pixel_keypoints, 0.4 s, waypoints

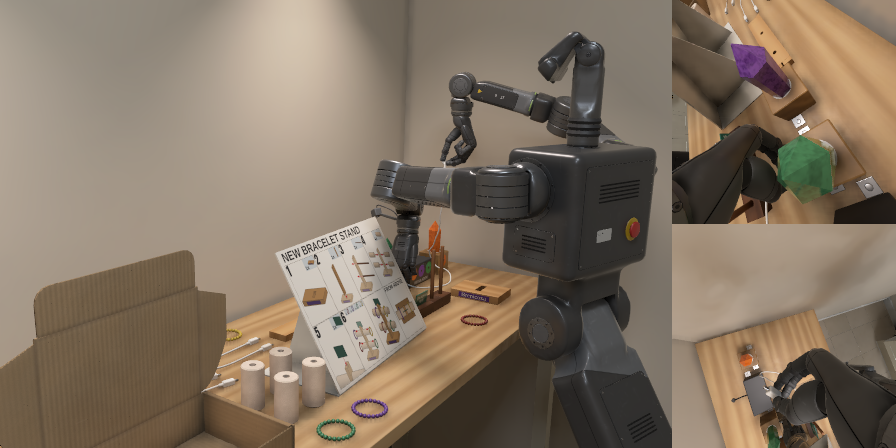R 328 -190 1985, -59 77 24, 80 57 16, 4, tips 15 36 124, 24 57 126, 7 54 125, -10 43 56, -22 41 51. L 188 161 1869, 23 84 49, 44 -54 71, 6, tips 14 -36 124, 24 -56 125, 6 -56 126, -10 -43 56, -22 -42 51. Base. Camera 604, 1 -98 -22

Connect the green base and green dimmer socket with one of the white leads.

R635354500607400500611405500t503515495i498490496m499494497r500500500l500500500 L554529503564579502561585505t503482493i497510496m499510495r500500500l501501501 B500500500
